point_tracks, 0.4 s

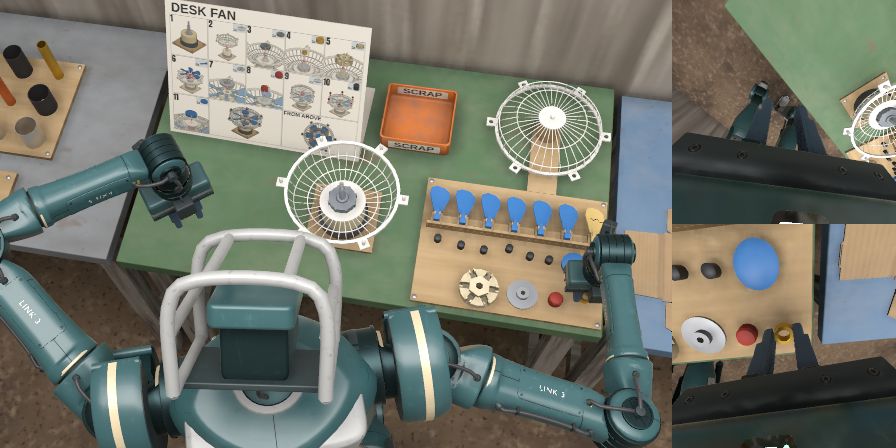R 477 136 1620, 5 42 90, 100 2 -7, 23. L -264 -15 1510, 3 42 91, 88 -44 18, 29. Base. Camera 1574, -4 -43 -90
0: (599.4, 270.9, 1.512)
1: (573.7, 294.0, 1.622)
2: (596.5, 294.6, 1.619)
10: (172.7, 183.3, 1.401)
11: (199.0, 208.7, 1.514)
12: (173.7, 220.8, 1.505)
base: (0.000, 0.000, 0.000)

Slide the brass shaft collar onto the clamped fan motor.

0: (558.5, 240.9, 1.478)
1: (540.8, 267.8, 1.586)
2: (551.3, 265.7, 1.587)
10: (172.9, 183.3, 1.401)
11: (199.1, 208.7, 1.514)
12: (173.9, 220.8, 1.506)
